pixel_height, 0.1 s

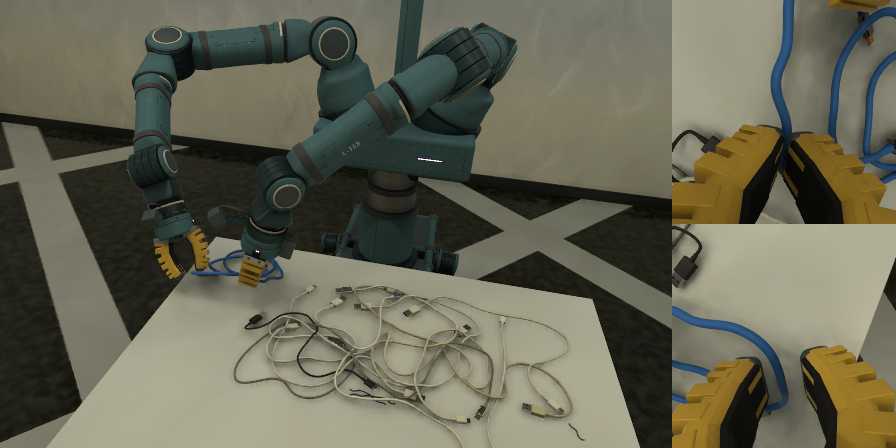R -253 562 723, 35 82 -45, -93 25 -27, 23. L -133 550 693, -29 96 2, 14 2 99, 0. Camera 611, 2 53 85, 100 -3 0

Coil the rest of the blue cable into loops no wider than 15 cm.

R190270043500500500496 L251273062500500500499
